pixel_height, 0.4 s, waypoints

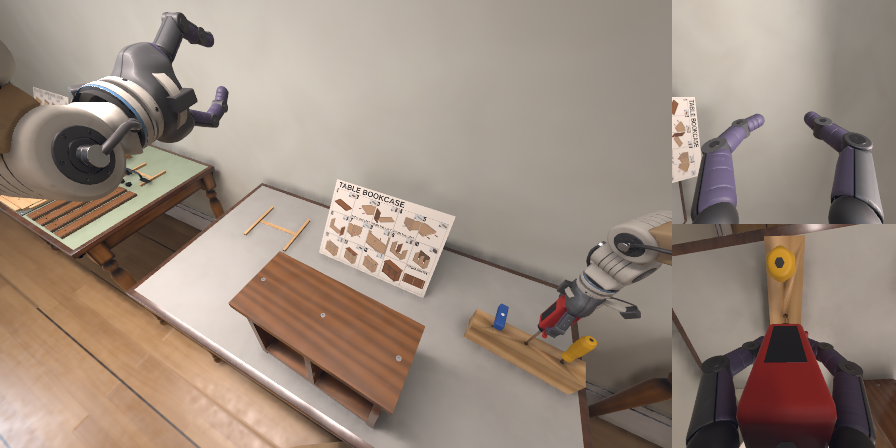R 527 619 298, 2 100 0, -61 1 -79, 34, tips 0 -24 145, 0 27 146. L -167 99 403, 17 1 99, -1 -100 1, 47, tips 0 32 146, 0 -31 146. Base. Head -4 44. Camera 822, 0 70 72, 100 0 0

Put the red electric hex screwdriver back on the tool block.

R550321195500500500485t500539478i500444463 L212068722500500500499t500500500i500500500 B500500500 E499500
